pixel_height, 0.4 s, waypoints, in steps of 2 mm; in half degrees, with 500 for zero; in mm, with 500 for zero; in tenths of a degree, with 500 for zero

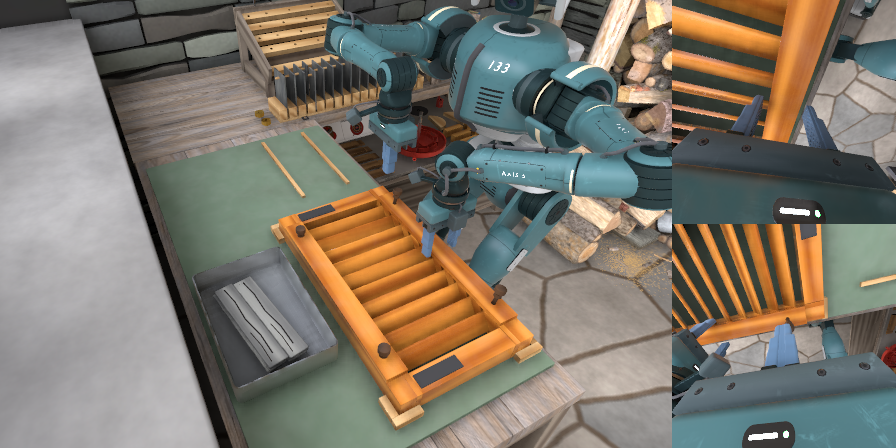R 115 565 843, 0 100 1, -47 -1 88, 0. L 218 672 706, 0 100 -1, 88 1 47, 56. Base. Camera 1544, 0 66 76, 100 0 0

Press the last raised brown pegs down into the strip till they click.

R392173477500501499501 L448229463502489504460 B500500500
